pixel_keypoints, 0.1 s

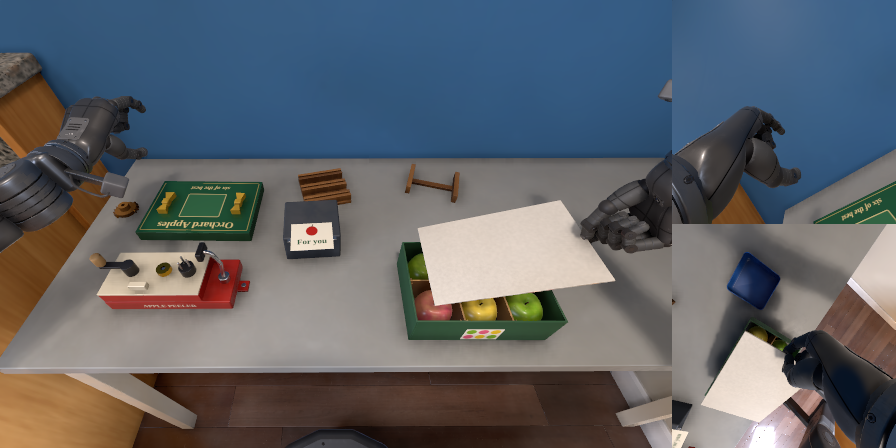R 358 11 466, -74 42 52, 66 57 49, 0, tips 18 69 106, 21 77 126, 5 41 64, -10 38 59, -22 37 54. L -357 -171 567, 8 -18 98, -6 98 18, 40, tips 15 -9 124, 15 -85 126, 6 -44 74, -10 -40 66, -21 -39 60. Base. Head 0 46. Camera 572, 0 -66 -75

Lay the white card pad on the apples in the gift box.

R832467530729514526733525525t500507494i499489498m500500500r500500500l500500500 L247344501305386502304331500t500500500i500500500m500499499r500500500l500500500 B500500500 E500500
